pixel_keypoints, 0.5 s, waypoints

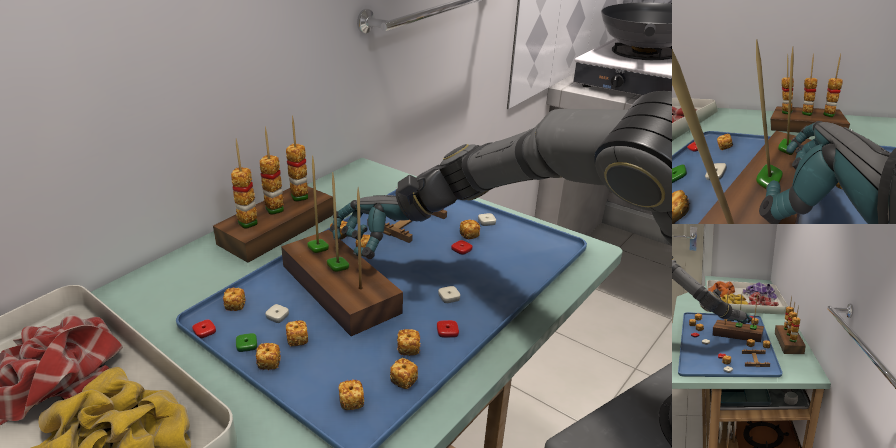R 12 37 924, -55 83 4, -56 -41 72, 27, tips 13 12 91, 13 67 91, 6 36 59. Base. Camera 578, -5 -86 -51

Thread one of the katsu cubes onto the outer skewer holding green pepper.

R547283384506404395490385407t500500500i500500500m500501503 B500500500
